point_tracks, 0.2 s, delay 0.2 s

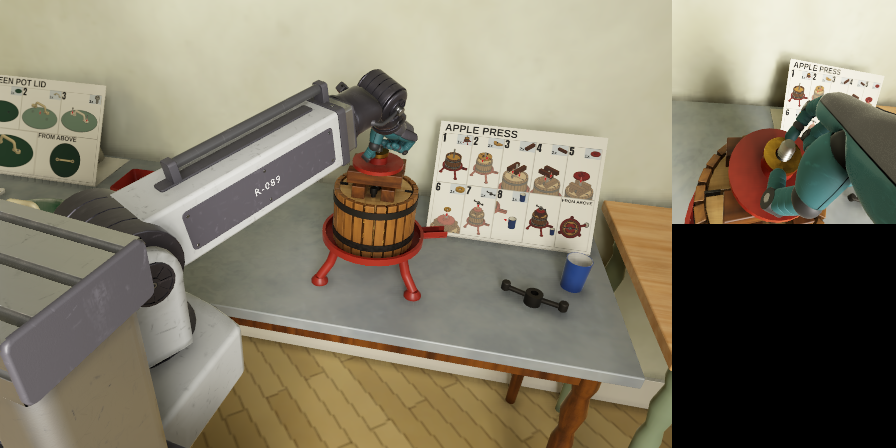R 89 -146 1096, -26 63 73, 68 -42 60, 13, tips 16 23 106, 19 70 104, 7 33 70, -8 29 64, -17 31 57. Base. Camera 771, 3 -84 -53
0: (397.2, 108.1, 1.008)
1: (372.5, 156.2, 1.086)
2: (382.5, 150.7, 1.106)
3: (0.016, 0.023, 0.106)
4: (0.019, 0.070, 0.104)
5: (0.007, 0.033, 0.070)
6: (-0.008, 0.029, 0.064)
7: (-0.017, 0.031, 0.057)
base: (0.000, 0.000, 0.000)

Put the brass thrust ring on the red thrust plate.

0: (396.8, 110.3, 1.010)
1: (371.8, 158.3, 1.087)
2: (382.6, 152.4, 1.109)
3: (0.017, 0.021, 0.106)
4: (0.020, 0.073, 0.105)
5: (0.007, 0.032, 0.071)
6: (-0.008, 0.029, 0.065)
